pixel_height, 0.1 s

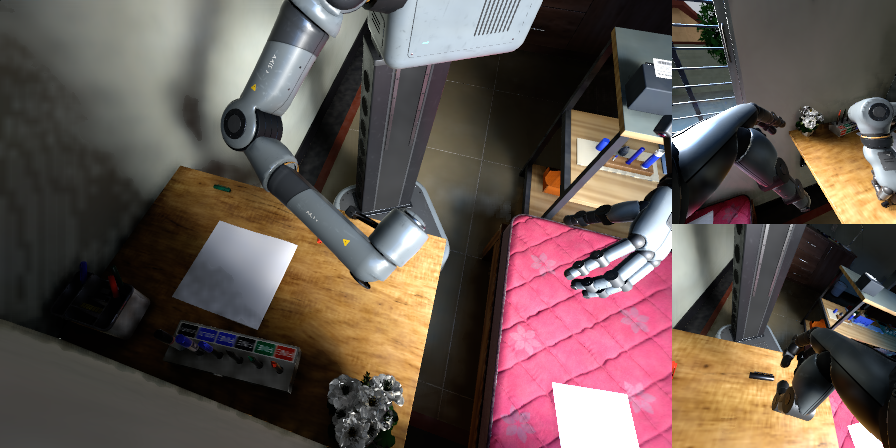R 105 693 369, -21 98 3, 62 11 77, 10, tips 18 28 107, 26 64 109, 6 44 74, -13 40 66. L 358 488 245, -63 77 7, 33 18 92, 96, tips 17 13 122, 29 -106 123, 6 -107 125, -18 -107 121. Base. Camera 754, -1 86 51, 100 1 0

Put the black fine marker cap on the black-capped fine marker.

R392238046507494503500t500500501i500500500m500500499r500500500 L574246265500500500500m500500500 B500500500
